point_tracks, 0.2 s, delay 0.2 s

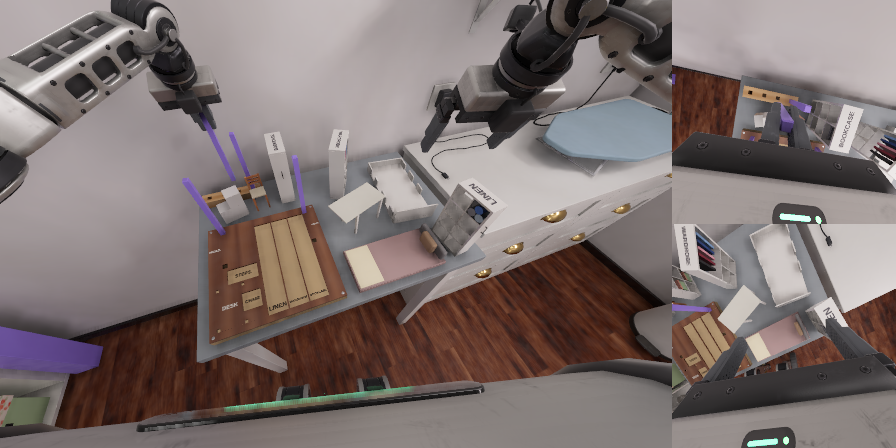R 214 -141 384, -3 29 96, 100 -7 5, 110. L -305 -238 530, -12 29 95, 94 -26 20, 11. Base. Head -5 53. Camera 539, 0 -60 -80
0: (516.4, 76.8, 0.269)
1: (423.1, 142.9, 0.380)
2: (496.5, 139.1, 0.387)
10: (178.8, 76.3, 0.416)
11: (213.1, 121.2, 0.533)
12: (199.1, 123.5, 0.527)
base: (0.000, 0.000, 0.000)
head: (-0.088, 0.926)

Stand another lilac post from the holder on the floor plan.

0: (516.6, 76.8, 0.269)
1: (423.1, 142.9, 0.380)
2: (496.6, 139.1, 0.387)
10: (156.8, 54.3, 0.337)
11: (199.9, 113.3, 0.453)
12: (189.1, 115.0, 0.449)
head: (-0.086, 0.925)
